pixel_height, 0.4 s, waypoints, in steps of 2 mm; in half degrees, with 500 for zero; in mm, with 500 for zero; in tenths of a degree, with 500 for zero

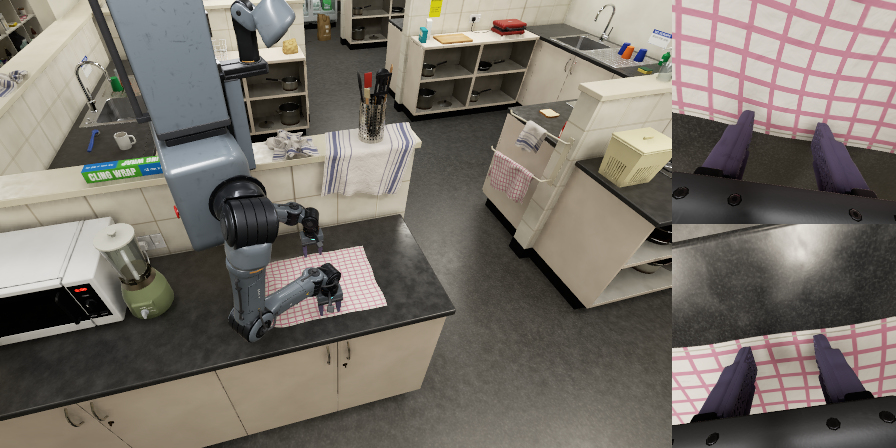R -31 1207 805, 0 100 0, -96 0 -26, 56. L -111 1206 1104, -1 100 0, -96 -1 -26, 57. Base. Camera 2139, 0 68 73, 100 0 0

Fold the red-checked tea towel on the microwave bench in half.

R329311455500500500500 L312254456500500500500 B500500500
